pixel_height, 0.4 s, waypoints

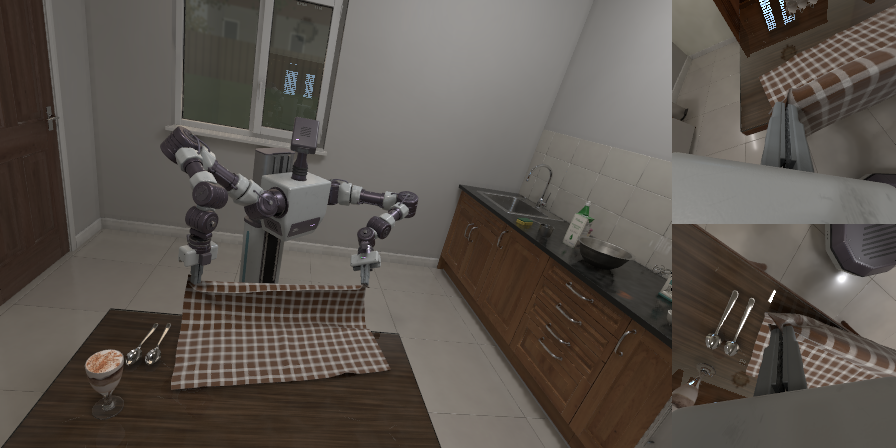R -332 693 1000, -4 100 -3, 61 5 79, 2. L 233 690 1143, 0 45 -89, -85 47 23, 2. Camera 832, 7 38 92, 98 -18 0

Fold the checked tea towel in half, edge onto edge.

R192290177475501516503 L375291181485495490498
